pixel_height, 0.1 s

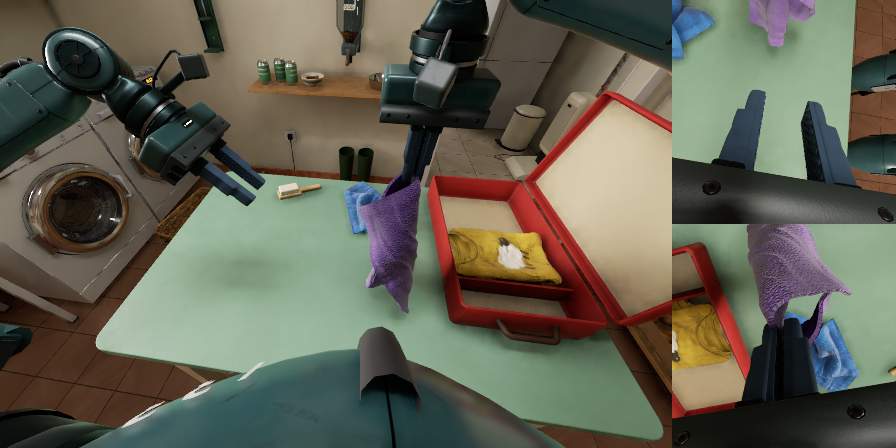R 105 196 290, -1 100 0, -99 -1 14, 2. L -126 229 296, 70 71 -12, -17 0 -99, 28. Base. Head 9 46. Camera 508, 0 72 70, 100 0 0

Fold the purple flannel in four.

R412171312500500500498 L258182282500506500500
